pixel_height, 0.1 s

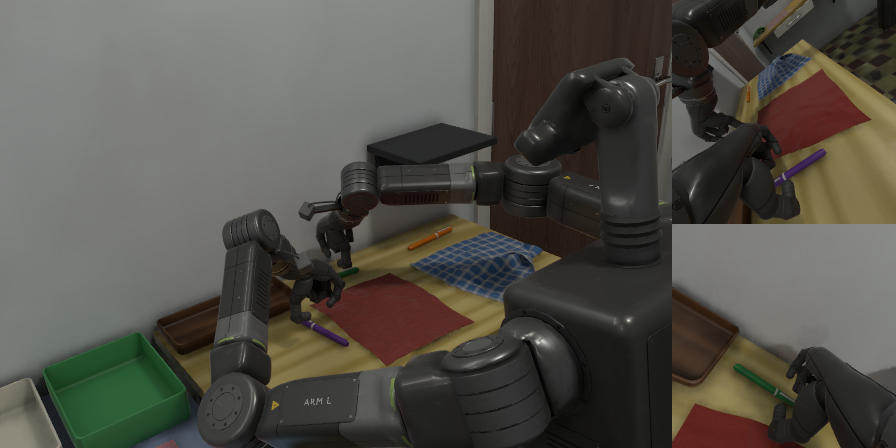R -51 628 1193, 1 100 -1, -47 1 88, 24, tips 16 19 106, 16 74 108, 6 44 75, -10 40 66, -21 39 60. L -80 627 998, 1 100 0, -72 1 -69, 24, tips 16 -19 106, 16 -74 107, 6 -44 74, -10 -40 66, -21 -39 60. Base. Camera 672, -3 41 91, 100 8 0

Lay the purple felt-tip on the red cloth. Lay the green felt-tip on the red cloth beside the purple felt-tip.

R330264038501500502501t500500500i500500500m500500500r500500500l500500499 L319314037501500501501t501499500i500500500m500500500r500500500l500500499 B500500500
